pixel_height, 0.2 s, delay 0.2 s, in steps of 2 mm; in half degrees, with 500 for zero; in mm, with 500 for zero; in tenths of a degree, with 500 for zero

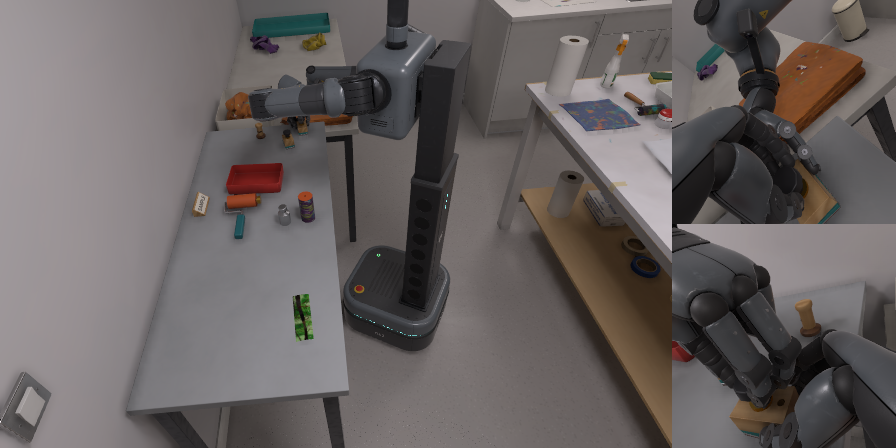R -216 964 1645, 15 57 -81, -98 0 -19, 34, tips 17 17 124, 25 67 125, 6 67 124, -14 43 56. L -206 922 1627, -1 100 -1, -4 -1 -100, 25, tips 17 -26 123, 25 -67 124, 6 -67 124, -13 -40 60. Base. Camera 1873, -4 69 72, 100 6 0

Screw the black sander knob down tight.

R300124453500500500485t502530492i499483495m500487495r500500500 L300117475499563500485t501489497i499506498m500505499r500499498 B500500500
